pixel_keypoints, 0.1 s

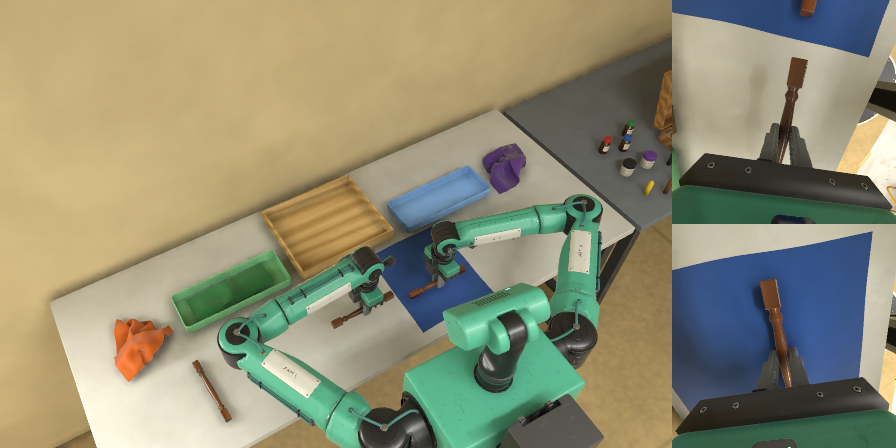R 308 171 1867, 3 64 76, 50 65 -57, 16. L 81 236 1744, 1 64 77, 51 66 -56, 16. Base. Camera 1566, -2 -64 -77

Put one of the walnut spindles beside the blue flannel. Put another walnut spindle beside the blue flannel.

R605548502598581499602587504 L528587500530627502525619497 B500500500
